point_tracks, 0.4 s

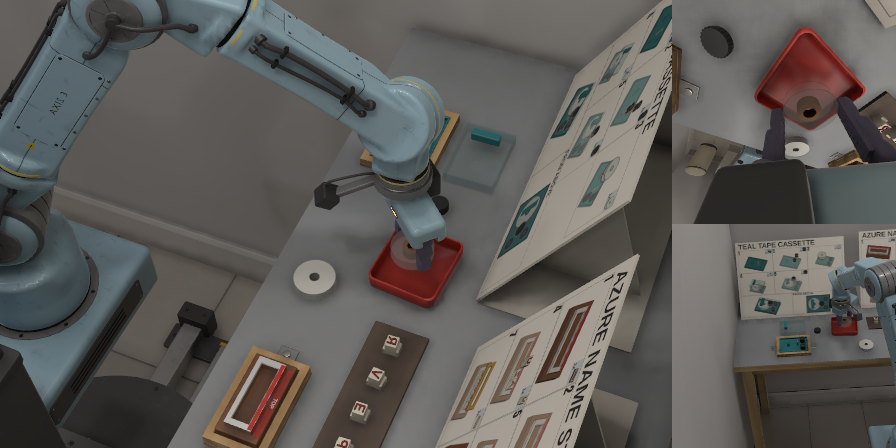R 84 4 1385, 7 62 78, 37 71 -60, 52. Camera 1146, -6 -62 -78
0: (400.9, 162.0, 1.292)
1: (391.3, 206.2, 1.407)
2: (415.1, 247.5, 1.364)

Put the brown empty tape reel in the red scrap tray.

0: (402.6, 165.4, 1.296)
1: (394.4, 211.6, 1.408)
2: (415.2, 247.9, 1.370)
